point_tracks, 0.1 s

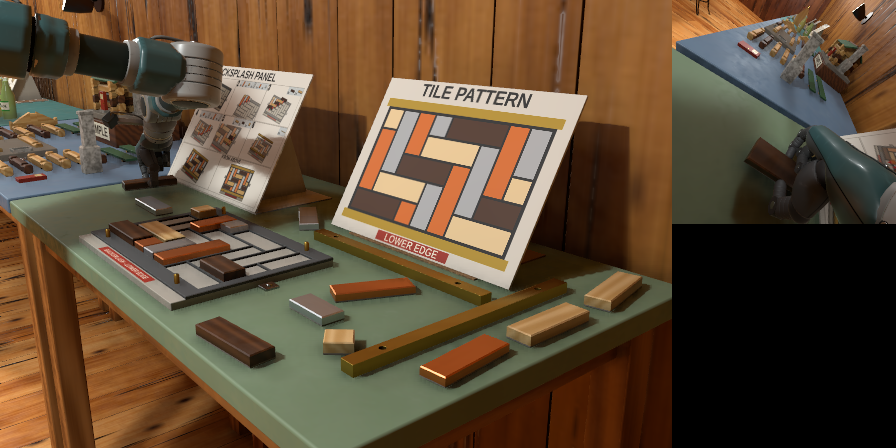R -420 -87 1572, 0 95 31, -45 -28 85, 19, tips 17 23 107, 17 69 107, 7 44 66, -10 41 58, -22 41 53. Base. Camera 1232, -2 -96 -29
0: (144.5, 132.1, 1.535)
1: (150.9, 186.7, 1.556)
2: (147.1, 182.7, 1.589)
3: (0.017, 0.023, 0.107)
4: (0.017, 0.069, 0.107)
5: (0.007, 0.044, 0.066)
6: (-0.010, 0.041, 0.058)
7: (-0.022, 0.041, 0.053)
base: (0.000, 0.000, 0.000)

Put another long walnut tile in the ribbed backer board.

0: (143.8, 117.1, 1.515)
1: (149.9, 171.7, 1.544)
2: (146.2, 169.4, 1.563)
3: (0.017, 0.032, 0.104)
4: (0.018, 0.060, 0.104)
5: (0.007, 0.044, 0.064)
6: (-0.010, 0.041, 0.057)
7: (-0.021, 0.041, 0.053)
